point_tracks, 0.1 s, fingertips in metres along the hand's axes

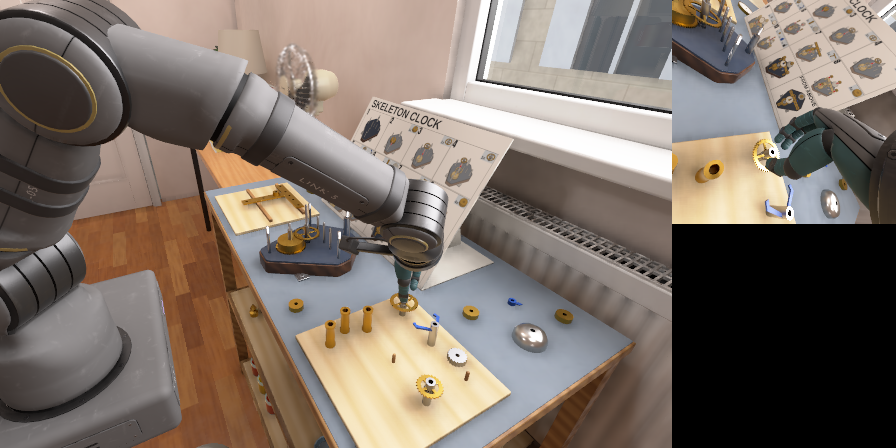R 112 104 556, -1 87 50, 40 -45 80, 22, tips 13 22 104, 20 57 105, 6 57 105. Base. Camera 428, 1 -87 -50
0: (415.4, 222.8, 0.496)
1: (402.5, 296.9, 0.539)
2: (409.1, 280.8, 0.573)
3 thumb: (0.013, 0.022, 0.104)
4 index: (0.020, 0.057, 0.105)
5 middle: (0.006, 0.057, 0.105)
base: (0.000, 0.000, 0.000)

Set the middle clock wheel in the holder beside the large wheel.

0: (412.8, 228.7, 0.503)
1: (400.2, 301.6, 0.545)
2: (406.9, 285.2, 0.579)
3 thumb: (0.013, 0.021, 0.105)
